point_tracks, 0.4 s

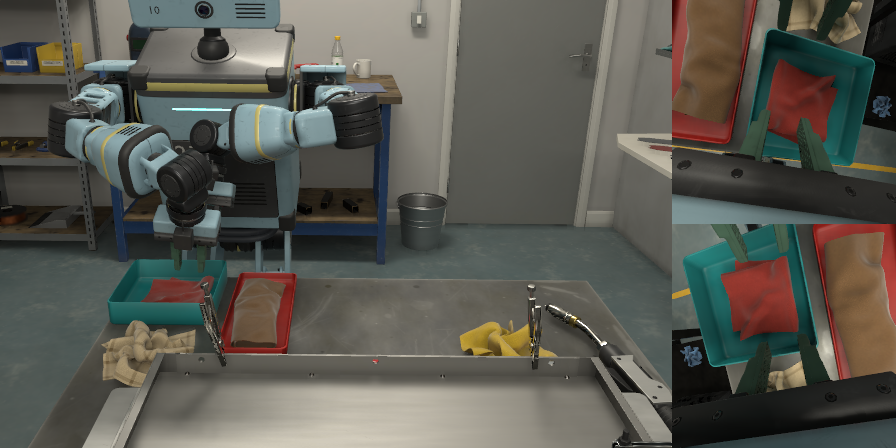R -275 75 1280, -10 75 66, 99 11 4, 32. L -275 33 1386, -11 99 -2, -99 -11 -2, 33. Base. Camera 659, 1 -93 -36
0: (186.1, 214.5, 1.201)
1: (174.7, 261.2, 1.279)
2: (202.6, 264.0, 1.281)
10: (206.7, 180.5, 1.388)
11: (187.1, 237.6, 1.385)
12: (213.0, 240.4, 1.387)
base: (0.000, 0.000, 0.000)

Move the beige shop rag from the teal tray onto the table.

0: (180.8, 215.1, 1.198)
1: (171.0, 261.8, 1.277)
2: (198.8, 265.0, 1.277)
10: (207.9, 180.8, 1.386)
11: (188.3, 238.0, 1.384)
12: (214.2, 240.8, 1.385)
